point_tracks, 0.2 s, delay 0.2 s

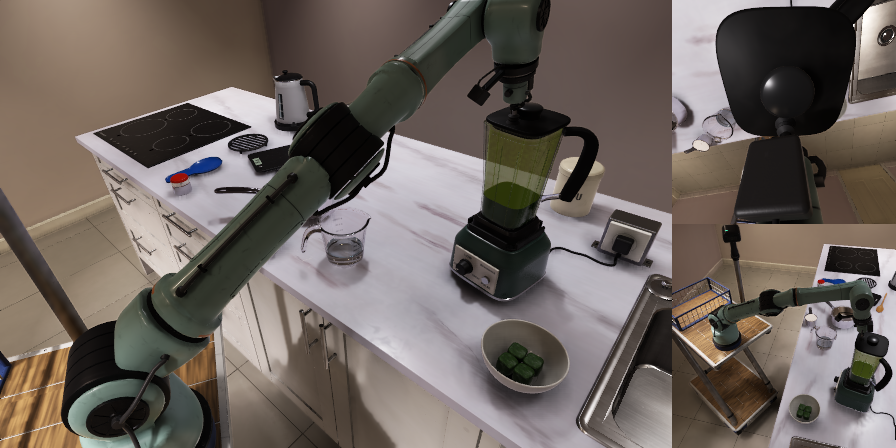R 334 -187 773, 26 71 66, 72 32 -62, 40. Camera 711, -7 -81 -58
0: (514.8, 62.1, 0.693)
1: (497.4, 121.0, 0.791)
2: (528.9, 126.4, 0.754)

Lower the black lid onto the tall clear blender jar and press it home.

0: (513.6, 47.1, 0.673)
1: (499.6, 106.6, 0.774)
2: (531.9, 110.9, 0.736)
